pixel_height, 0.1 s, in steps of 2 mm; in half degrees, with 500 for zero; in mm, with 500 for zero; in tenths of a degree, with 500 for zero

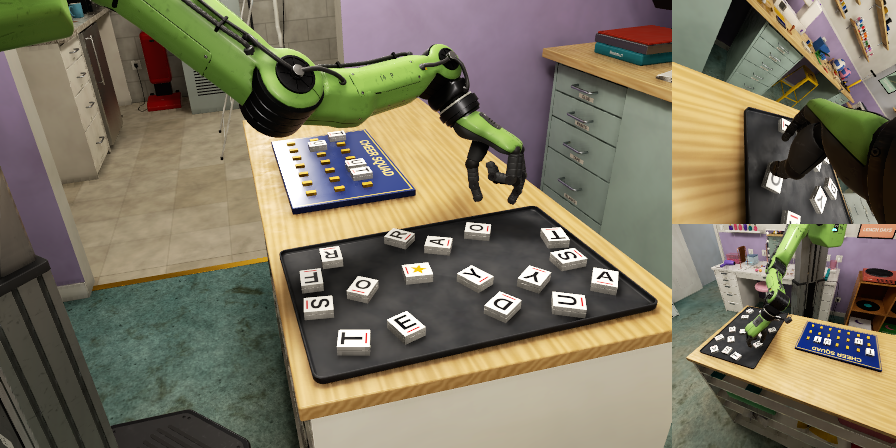R 234 401 802, -5 97 -22, 93 -3 -36, 23, tips 15 20 125, 15 74 126, 6 43 74, -10 41 66. Base. Camera 1344, -3 48 88, 100 7 0

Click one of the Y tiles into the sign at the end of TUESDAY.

R509207473491512503501t500500500i500500500m500500499r500500500 B500500500
